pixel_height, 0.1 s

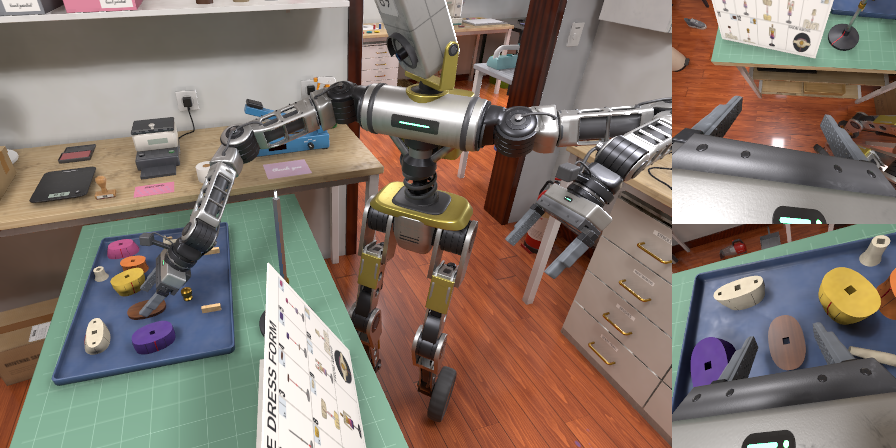R -452 709 736, -67 71 -24, -33 0 94, 78. L 345 466 595, -60 76 -24, -18 16 97, 110. Base. Camera 751, 0 56 83, 100 0 0

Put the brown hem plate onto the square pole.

R144303024500500500500 L531252285
